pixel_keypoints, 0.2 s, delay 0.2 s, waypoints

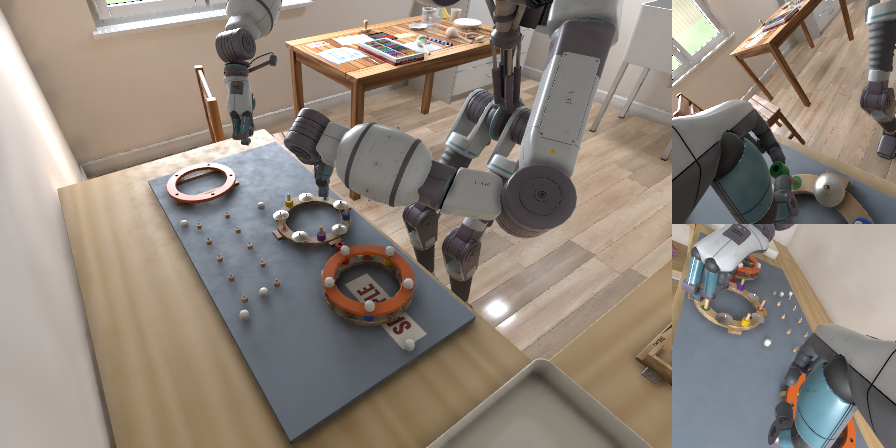R -250 -239 1135, 0 78 63, 0 63 -78, 13, tips 24 34 133, 26 82 135, 9 54 93. L -31 -95 1052, 1 74 67, -1 67 -74, 6, tips 25 -38 133, 27 -75 135, 9 -55 83. Base. Camera 1428, -1 -76 -64

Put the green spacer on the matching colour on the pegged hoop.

R405312500413368503411379497t500500500i500500500m500500500 L486396512487457514487451508t501497499i500503499m500500499 B500500500
